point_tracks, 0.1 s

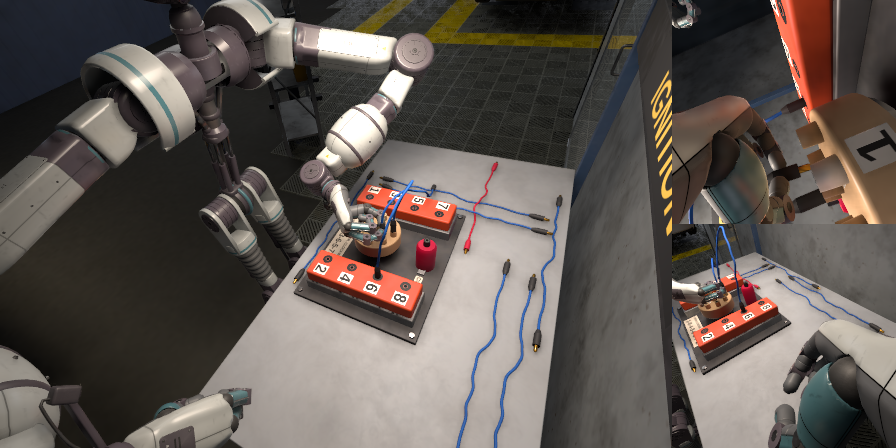R -202 286 552, -15 21 97, 98 -11 18, 6, tips 24 39 133, 26 77 135, 8 54 93. L 131 9 894, 97 22 -12, 24 -68 69, 0, tips 22 -45 133, 27 -73 135, 9 -56 78. Base. Camera 807, -14 -70 -70
0: (192.8, 425.5, 0.436)
1: (203.0, 399.9, 0.550)
2: (219.6, 396.7, 0.554)
3: (0.024, 0.039, 0.133)
4: (0.026, 0.077, 0.135)
5: (0.008, 0.054, 0.093)
10: (340.5, 216.6, 0.908)
11: (385.0, 223.9, 0.901)
12: (384.0, 229.1, 0.887)
13: (0.022, -0.045, 0.133)
14: (0.027, -0.073, 0.135)
15: (0.009, -0.056, 0.078)
base: (0.000, 0.000, 0.000)

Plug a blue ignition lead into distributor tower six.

0: (192.4, 425.7, 0.436)
1: (203.0, 400.0, 0.549)
2: (219.5, 396.9, 0.554)
4: (0.027, 0.077, 0.135)
10: (340.6, 216.7, 0.909)
11: (385.1, 223.9, 0.901)
12: (384.1, 229.1, 0.888)
13: (0.030, -0.073, 0.117)
14: (0.033, -0.045, 0.114)
